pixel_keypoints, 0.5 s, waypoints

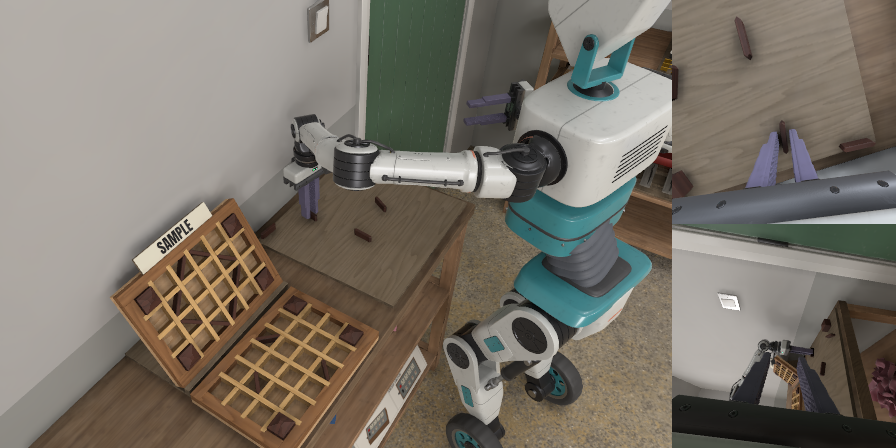R 370 -306 1610, -97 17 -18, 0 73 69, 45. L -70 -36 1560, 0 73 68, -68 50 -54, 19. Base. Camera 1070, 0 -73 -68

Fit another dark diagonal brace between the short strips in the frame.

R672325500 L472425500471481503476475497 B500500500
